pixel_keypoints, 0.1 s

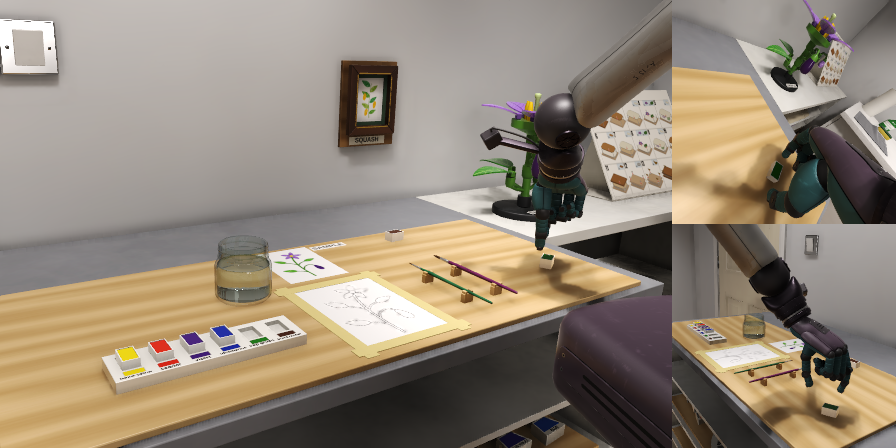R 345 20 1012, -2 95 32, 43 -28 86, 31, tips 15 15 124, 15 79 125, 6 44 74, -10 40 66, -21 39 59. Base. Camera 359, 4 -96 -28

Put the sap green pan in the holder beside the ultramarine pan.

R720429517708538518712524516t500499500i500500500m500500499r500500500l500500500 B500500500
